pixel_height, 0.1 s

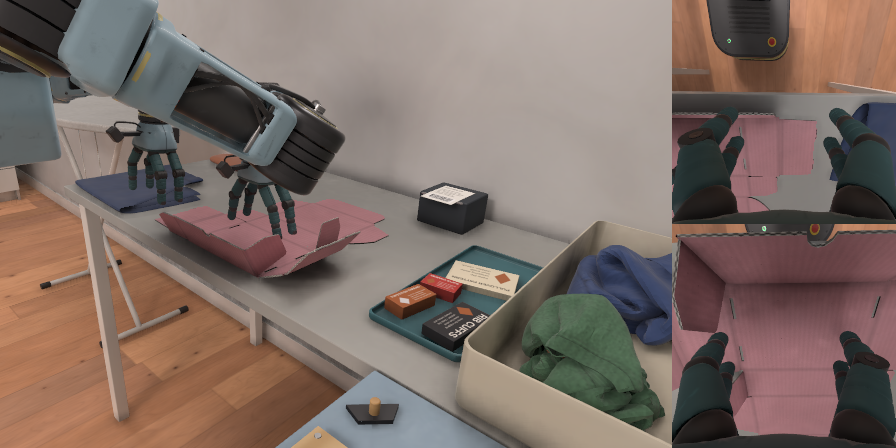R -126 338 836, 0 100 -1, -75 1 66, 112, tips 19 -66 131, 19 66 131, -19 66 131, -19 -66 131. L -349 309 908, -6 100 -7, -75 -1 66, 96, tips 18 55 132, 19 -56 132, -19 -55 132, -19 55 132. Base. Camera 404, 2 38 93, 100 -5 0

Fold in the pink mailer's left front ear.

R259237028501500500500i500499500m500500500r500501500 L125202069506501501502t500502499i500499499m500497499r500503499
